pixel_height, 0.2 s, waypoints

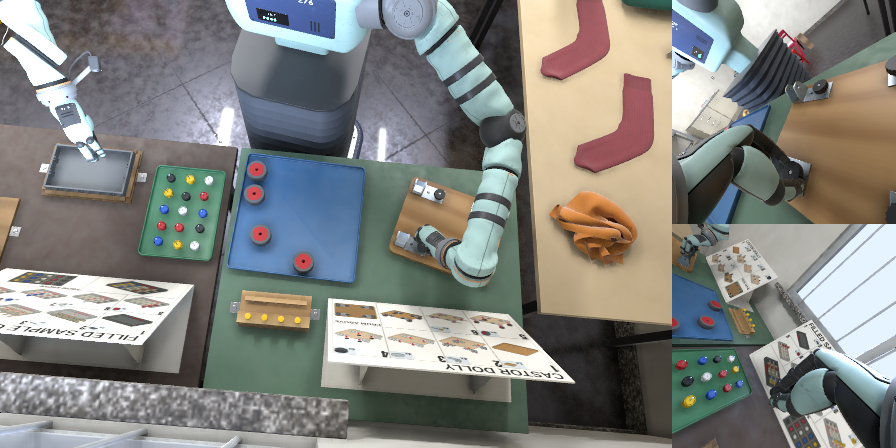R -419 846 429, 6 98 -16, 37 -17 -91, 0, tips 12 34 104, 18 42 105, 4 41 105. L 269 1027 303, -1 100 0, 60 1 -80, 12, tips 14 -22 104, 13 -57 105, 5 -37 56. Base. Camera 1065, 6 94 32, 100 -6 0

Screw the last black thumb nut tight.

R098152219500500500500t500504499i500497499m500499500 L423245038500487499501t499500500i500499500m500500501 B500500500
